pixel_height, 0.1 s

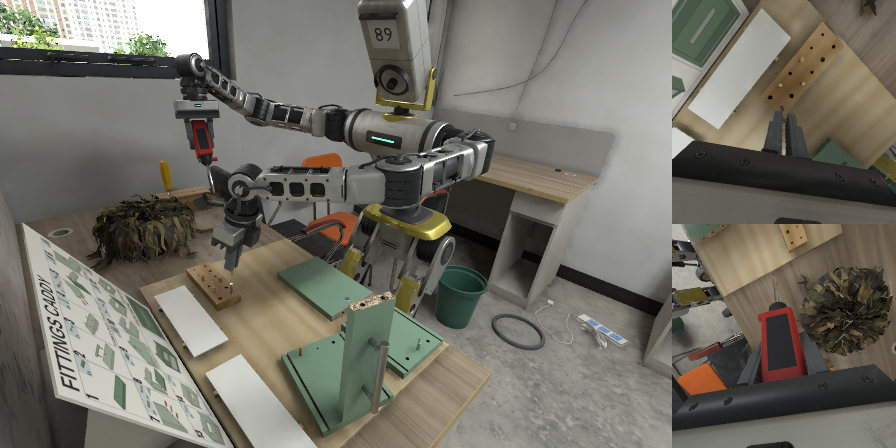R -375 231 970, 8 99 -14, -86 0 -52, 42. L -210 416 639, -24 97 10, 33 -2 94, 6. Base. Camera 533, 3 43 90, 100 -6 0

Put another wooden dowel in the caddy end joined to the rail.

R201143303500500500490 L243264134504504499494 B500500500
